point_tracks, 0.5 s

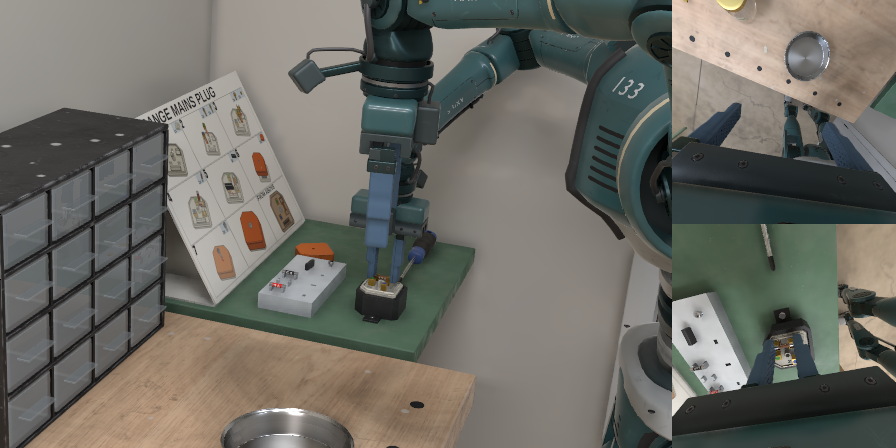R 73 74 1715, -8 94 34, 95 17 -25, 25. L 45 -10 1090, -7 94 34, 13 -33 94, 110. Base. Camera 694, 7 -94 -34
0: (390.2, 197.1, 1.674)
1: (368.6, 268.5, 1.721)
2: (396.8, 273.8, 1.709)
10: (392.6, 91.7, 1.049)
11: (386.9, 192.4, 1.151)
12: (375.4, 234.7, 1.029)
base: (0.000, 0.000, 0.000)

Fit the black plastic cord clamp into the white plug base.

0: (390.2, 196.5, 1.674)
1: (363.9, 267.0, 1.722)
2: (401.6, 274.2, 1.707)
10: (392.6, 91.9, 1.049)
11: (386.9, 192.5, 1.151)
12: (375.4, 235.0, 1.029)
